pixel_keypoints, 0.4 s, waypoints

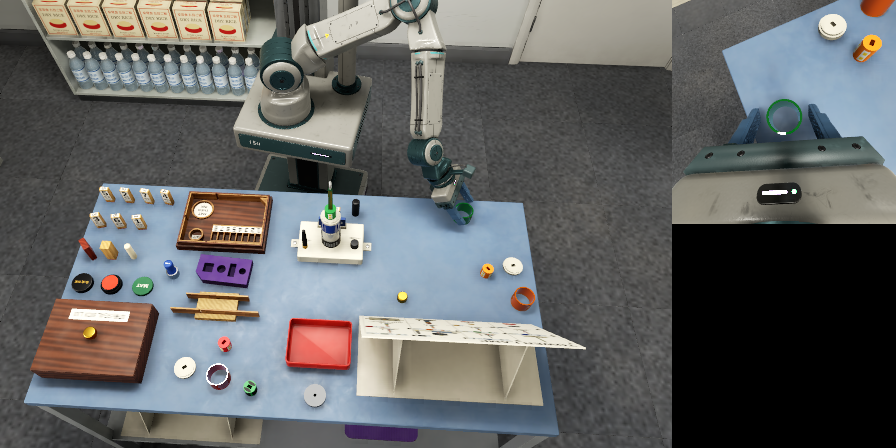R 347 -39 1441, 56 63 54, -39 78 -49, 69. Base. Camera 1234, 0 -54 -84

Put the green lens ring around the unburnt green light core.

R605435505 B500500500
